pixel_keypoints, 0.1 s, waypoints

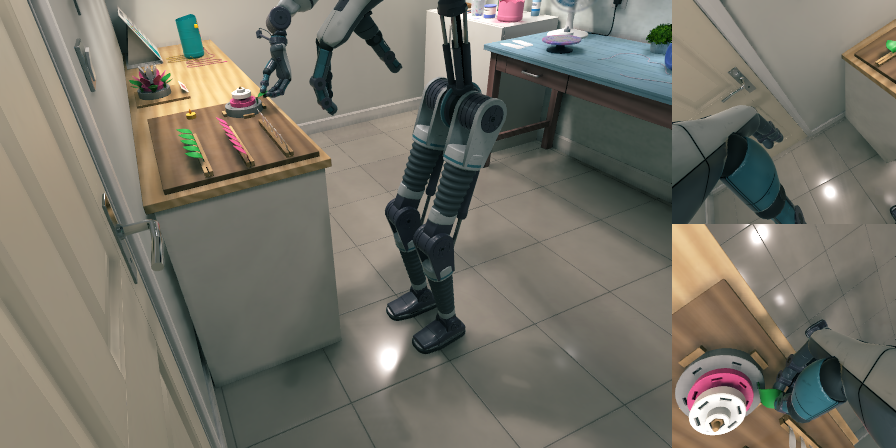R -255 -487 1661, -47 84 -28, 60 53 59, 0, tips 22 49 153, 33 69 155, 9 67 155. L 45 -255 820, 34 70 63, 85 -52 12, 119, tips 22 14 152, 30 -130 154, 6 -130 154. Base. Camera 1398, -7 -83 -56

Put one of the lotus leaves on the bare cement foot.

R447268508428299505432305504t500505498i501499500m500498500 L503190500555262501491315500 B500500500
